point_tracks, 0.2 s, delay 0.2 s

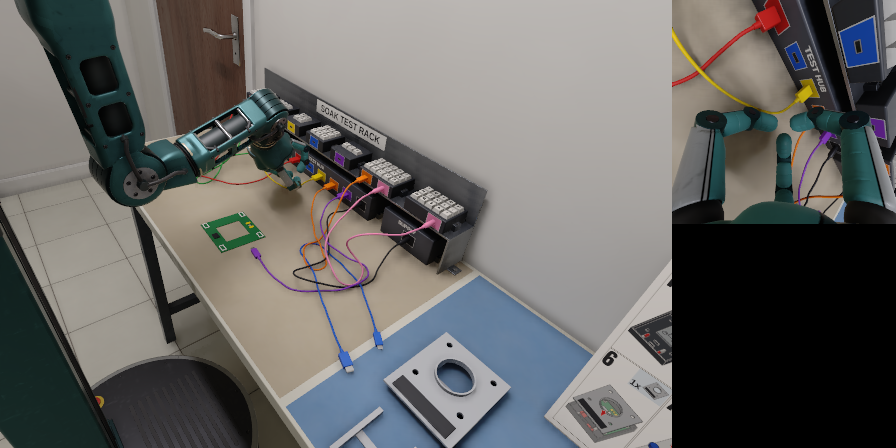R -93 -114 974, 43 43 80, 87 5 -49, 17, tips 0 -17 136, 14 8 137, -15 9 137. Base. Camera 554, 9 -79 -60
0: (268.8, 146.7, 0.878)
1: (290.2, 175.7, 0.983)
2: (302.9, 175.5, 0.965)
3: (0.000, -0.017, 0.136)
4: (0.014, 0.008, 0.137)
5: (-0.015, 0.009, 0.137)
base: (0.000, 0.000, 0.000)

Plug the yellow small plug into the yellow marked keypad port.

0: (269.3, 145.7, 0.878)
1: (290.6, 174.8, 0.982)
2: (303.3, 174.6, 0.964)
